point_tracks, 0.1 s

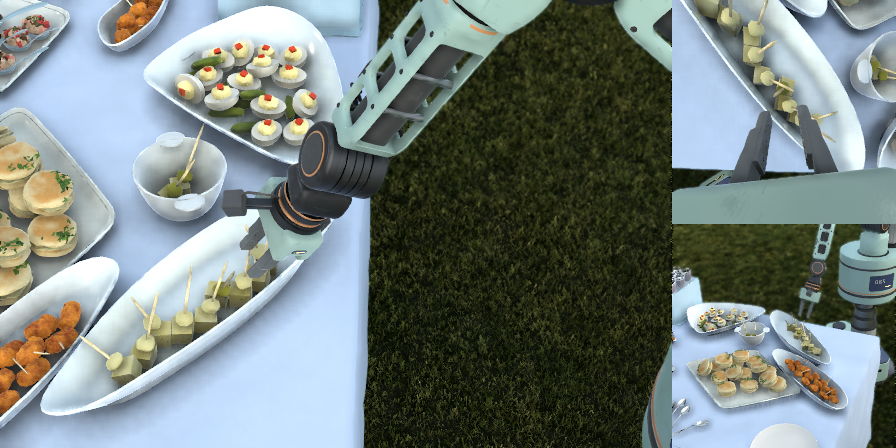R -108 47 1368, -50 50 71, -29 -87 41, 28. Camera 1866, 2 -70 -71
0: (293.3, 211.5, 1.283)
1: (252.0, 278.7, 1.358)
2: (241.9, 244.2, 1.377)

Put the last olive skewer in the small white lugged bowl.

0: (290.7, 215.7, 1.289)
1: (249.4, 282.2, 1.364)
2: (239.2, 247.8, 1.383)
